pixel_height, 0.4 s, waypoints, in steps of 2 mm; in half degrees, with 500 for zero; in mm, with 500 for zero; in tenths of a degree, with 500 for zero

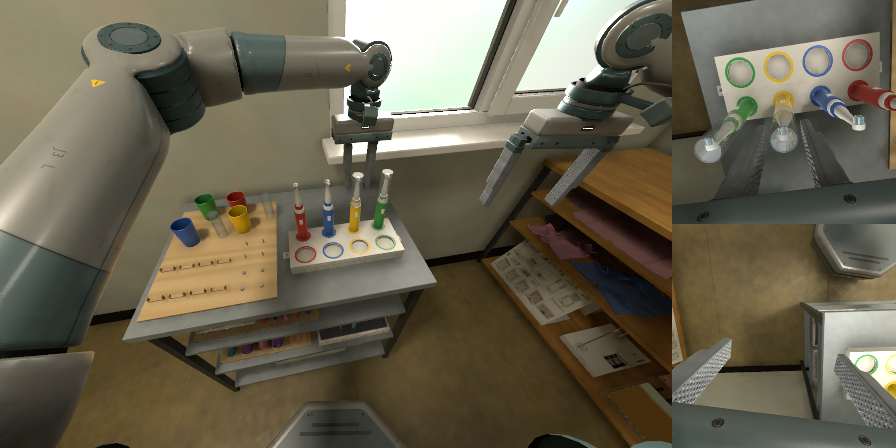R 379 286 366, 0 100 0, -100 0 -1, 128. L 56 336 502, -1 100 0, -98 -1 -19, 42. Base. Camera 1324, 0 70 71, 100 0 0

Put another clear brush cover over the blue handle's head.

R519197519 L351152534 B500500500
